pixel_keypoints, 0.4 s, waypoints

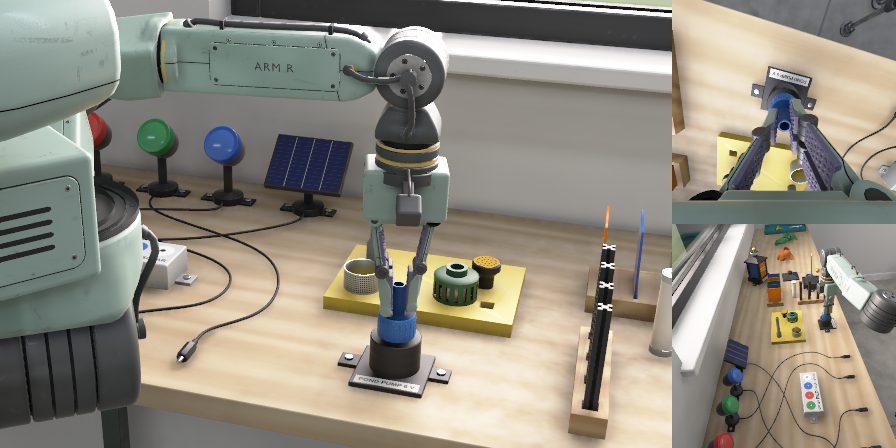R 67 74 1039, -3 91 40, -100 -4 2, 13. Base. Camera 576, 2 -92 -40

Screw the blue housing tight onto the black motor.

R568446500573606494550597506 B500500500
